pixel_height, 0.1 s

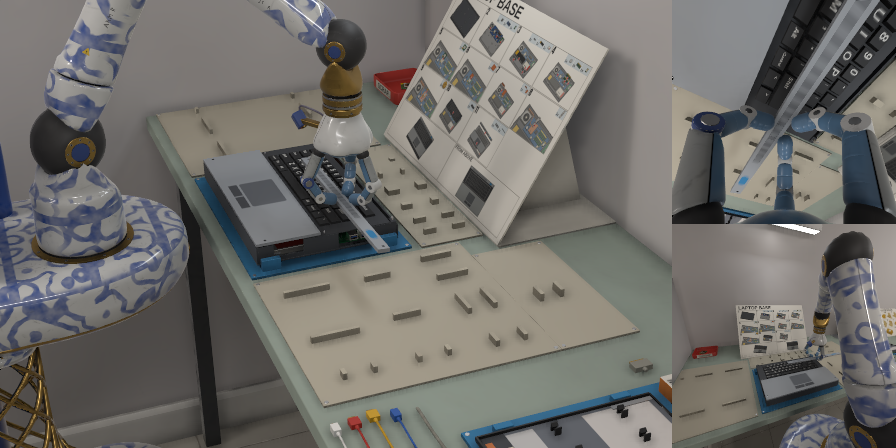R -11 771 1555, -1 100 -1, 95 1 32, 21, tips 0 -20 132, 15 9 132, -15 10 132. Base. Camera 832, -1 46 89, 100 3 0

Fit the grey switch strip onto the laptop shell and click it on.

R348185061501499500497t500502499i500498499m500498500 B500500500
